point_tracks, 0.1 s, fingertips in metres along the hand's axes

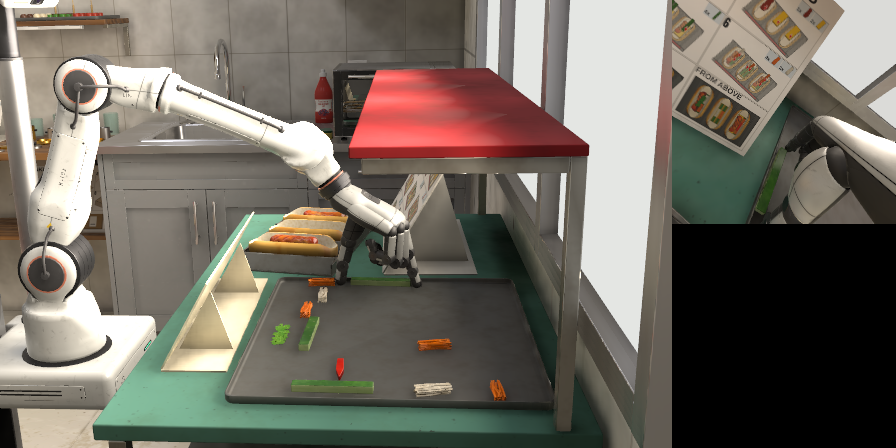R 86 103 1540, 3 96 27, 99 1 -14, 89, tips 21 -11 176, 21 138 179, 9 62 105, -14 57 94, -30 55 84. Base. Camera 540, -2 -96 -27
0: (378.4, 216.6, 1.508)
1: (351.3, 275.5, 1.548)
2: (407.2, 276.7, 1.532)
3 thumb: (0.021, -0.011, 0.176)
4 index: (0.021, 0.138, 0.179)
5 middle: (0.009, 0.062, 0.105)
6 ring: (-0.014, 0.057, 0.094)
7 little: (-0.030, 0.055, 0.084)
base: (0.000, 0.000, 0.000)

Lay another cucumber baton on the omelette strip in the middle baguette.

0: (378.2, 216.6, 1.508)
1: (350.6, 275.5, 1.548)
2: (407.0, 276.8, 1.533)
4 index: (0.021, 0.143, 0.178)
